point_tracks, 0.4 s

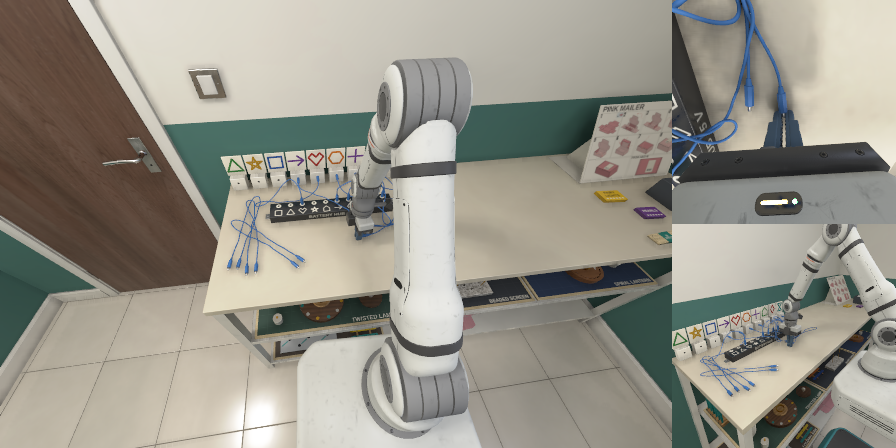R 77 40 849, -2 65 76, 23 74 -63, 4. Base. Camera 687, 0 -65 -76
0: (360.8, 210.6, 0.758)
1: (356.3, 231.8, 0.857)
2: (358.3, 237.2, 0.842)
base: (0.000, 0.000, 0.000)

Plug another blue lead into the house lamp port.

0: (360.7, 210.6, 0.758)
1: (355.7, 230.1, 0.862)
2: (358.9, 238.8, 0.837)
